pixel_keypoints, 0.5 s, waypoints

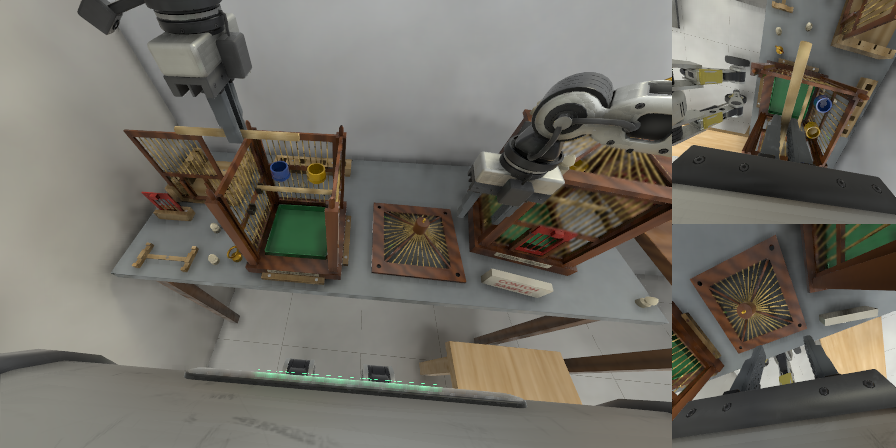R 283 -20 440, 0 57 82, 96 22 -16, 54. L -150 -140 335, -1 58 82, 9 -81 58, 11. Base. Head 4 55. Camera 550, 0 -58 -82

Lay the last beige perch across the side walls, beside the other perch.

R683412500 L424301705444404639441415663 B500500500
